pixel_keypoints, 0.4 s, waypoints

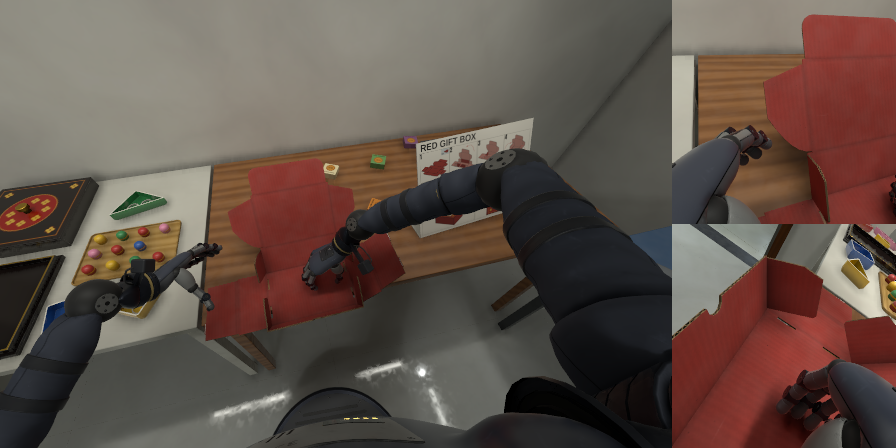R -28 166 741, 6 68 73, -97 20 -11, 52, tips 15 15 124, 21 79 125, 3 85 127, -13 79 122, -28 82 110. L -278 124 620, 67 40 63, 21 71 -67, 96, tips 15 33 109, 21 -126 111, 4 -126 113, -13 -126 109, -29 -117 92. Base. Head -9 52. Camera 1486, 0 -62 -78

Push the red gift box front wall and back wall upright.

R486549413506585434462582434t500472499i500527499m502523498r500524500l500520493 L333551580386593537390543551t500496504i500505505m500504503r500507505l500502501 B500500500 E501500
